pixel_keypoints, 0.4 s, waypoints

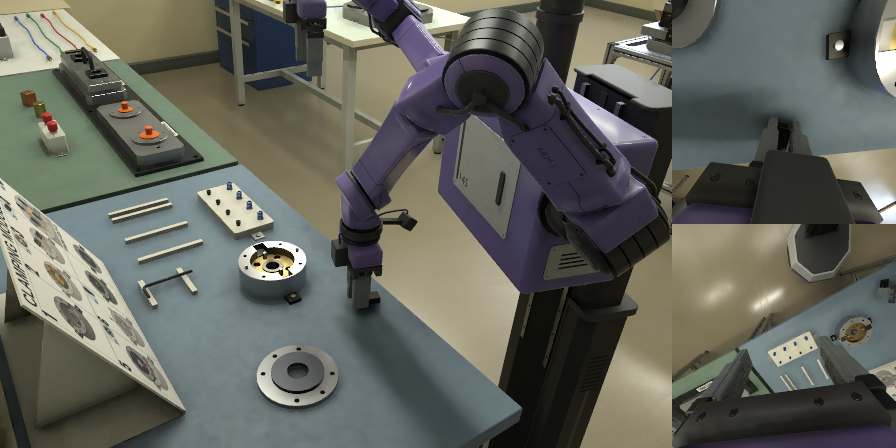R -54 -319 1179, -2 85 53, 25 52 -82, 94. L 38 125 1045, -2 85 53, -24 -52 82, 19. Base. Camera 680, 2 -85 -53

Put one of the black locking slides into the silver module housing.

R472162500 L501470484501556477498566492
